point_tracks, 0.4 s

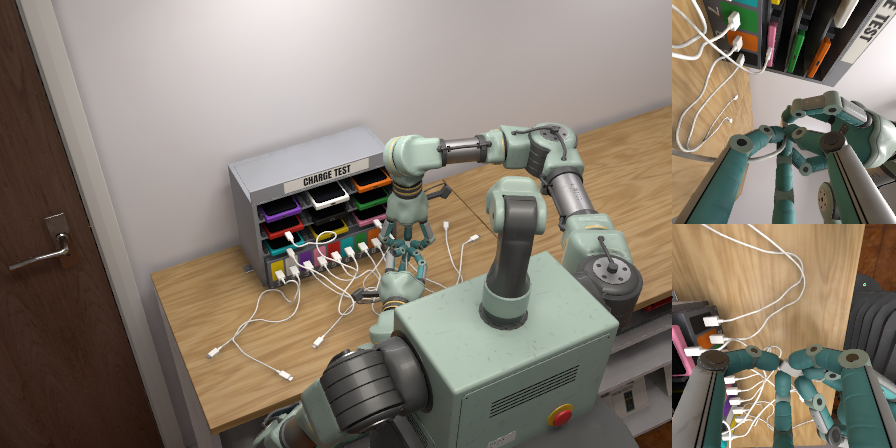R 154 44 1620, 6 75 66, -13 66 -74, 13, tips 0 -14 132, 14 6 132, -13 6 132. L 152 63 1592, 19 -67 72, -70 -61 -37, 0, tips 0 10 147, 5 -5 147, -6 -3 147. Base. Camera 1253, -3 -75 -66
0: (406.4, 200.8, 1.541)
1: (406.9, 238.3, 1.632)
2: (405.9, 248.7, 1.608)
3: (0.000, -0.014, 0.132)
4: (0.014, 0.006, 0.132)
5: (-0.013, 0.006, 0.132)
10: (399.0, 294.0, 1.506)
11: (403.2, 249.8, 1.589)
12: (409.4, 255.4, 1.596)
13: (0.000, 0.010, 0.147)
14: (0.005, -0.005, 0.147)
15: (-0.006, -0.003, 0.147)
base: (0.000, 0.000, 0.000)

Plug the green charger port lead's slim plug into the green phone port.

0: (406.5, 201.1, 1.540)
1: (406.7, 240.6, 1.627)
2: (406.1, 246.9, 1.612)
3: (0.000, -0.012, 0.129)
4: (0.008, 0.004, 0.128)
5: (-0.006, 0.004, 0.128)
10: (399.0, 293.8, 1.507)
11: (396.9, 244.0, 1.582)
12: (415.6, 260.6, 1.604)
13: (0.000, 0.029, 0.147)
14: (0.026, -0.014, 0.147)
15: (-0.025, -0.015, 0.147)
